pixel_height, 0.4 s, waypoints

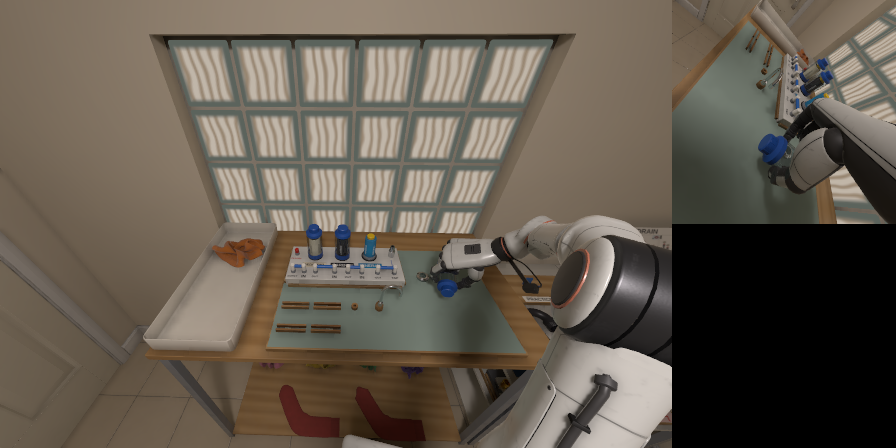R 365 600 515, 4 97 23, -94 -3 33, 30, tips 22 31 177, 21 103 178, 9 62 90, -14 59 80, -31 59 73. Base. Camera 697, 0 58 81, 100 0 0

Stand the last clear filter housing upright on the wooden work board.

R449281112474519515485t501520496i502480496m500501499r500501499l500501499 B500500500
